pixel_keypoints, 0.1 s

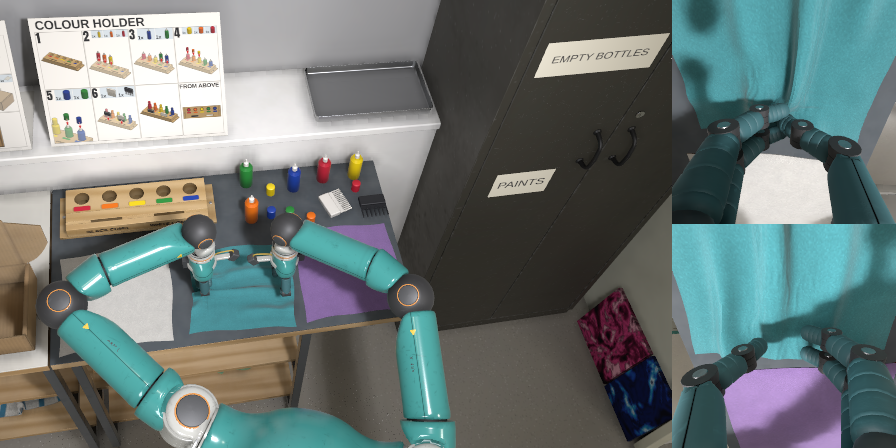R -130 137 1696, -11 53 84, -20 -84 51, 32, tips 0 -25 146, 12 24 147, -12 24 147. L -310 142 1659, -11 54 83, 20 84 -51, 0, tips 0 2 142, 12 -3 145, -12 -3 145. Base. Camera 1526, 11 -55 -83

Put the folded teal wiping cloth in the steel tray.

R448547500447600499443567501t500500500i500500500m500500500 L366551500368596499368581501t500500500i500500500m500500500
